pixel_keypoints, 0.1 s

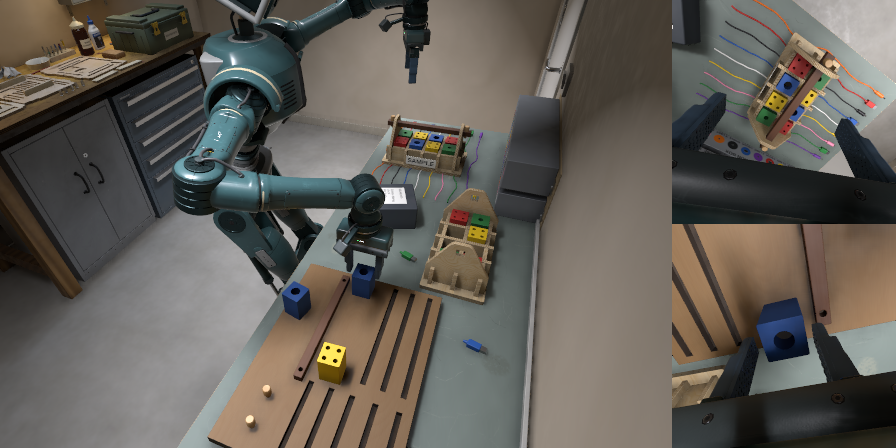R 62 101 908, 3 76 65, -93 -22 29, 55. L 219 -450 1194, 3 76 65, 5 -65 76, 110. Base. Camera 1599, -3 -76 -65

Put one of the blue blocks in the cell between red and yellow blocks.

R528508504543575504511562504 L577206500 B500500500
